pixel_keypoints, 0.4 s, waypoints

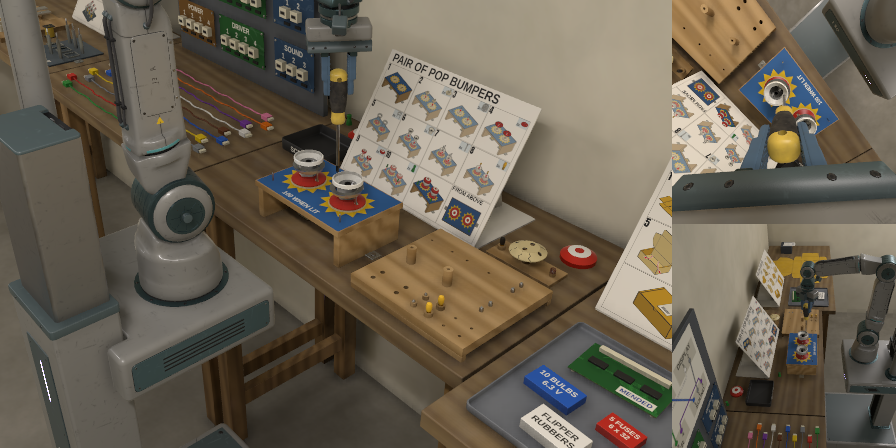R 4 -246 1384, 0 83 55, -99 5 -9, 31. Base. Camera 821, 1 -85 -53

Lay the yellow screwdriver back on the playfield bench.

R478185525487279527469287510 B500500500
